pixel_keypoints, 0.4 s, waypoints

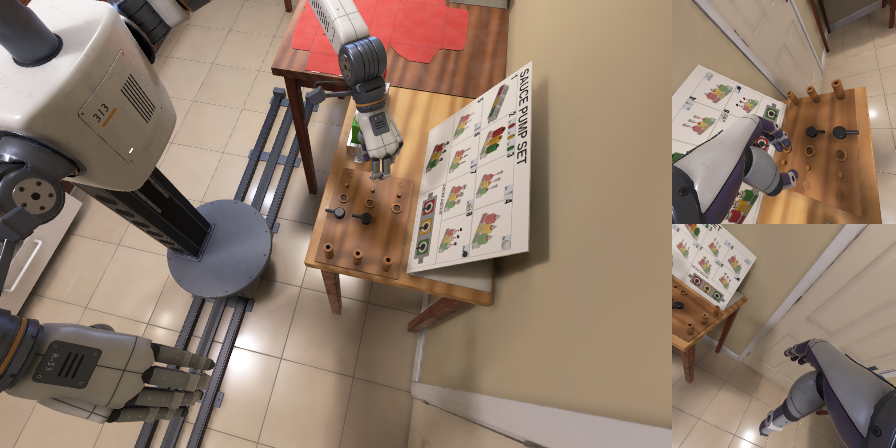R -215 162 409, 3 40 92, 97 20 -12, 96, tips 15 -12 123, 21 106 124, 4 106 125, -13 107 122, -28 104 102. L 81 -132 764, 2 40 92, -39 -84 37, 35, tips 15 -22 124, 24 -72 126, 6 -72 125, -10 -40 66, -22 -39 60. Base. Camera 1626, -3 -40 -92

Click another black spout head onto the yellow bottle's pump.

R254691499281680500367715500t500500500 L534443544525464539536497536t500500500i500500500m500500500r500500500l500500500 B500500500
